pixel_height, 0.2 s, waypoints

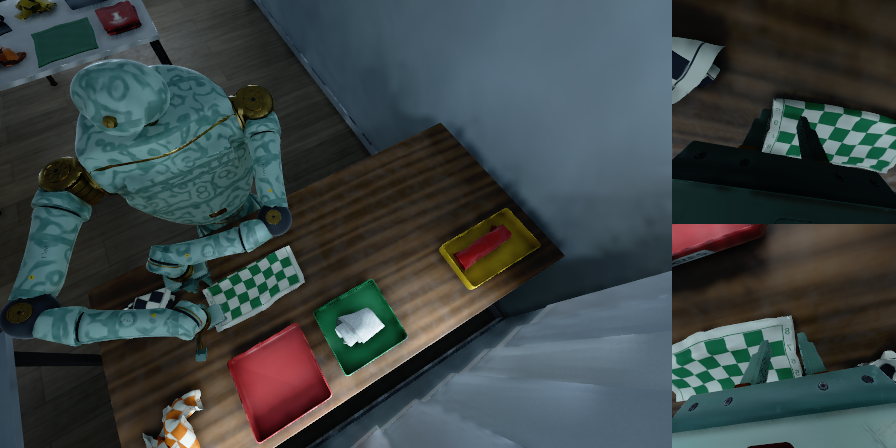R -369 946 113, -5 99 10, -88 0 -48, 38. L -425 940 223, 5 100 -8, 88 0 48, 38. Base. Camera 1005, 0 91 42, 100 0 0

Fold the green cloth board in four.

R213321058500497500500 L199285062499497501500 B500500500
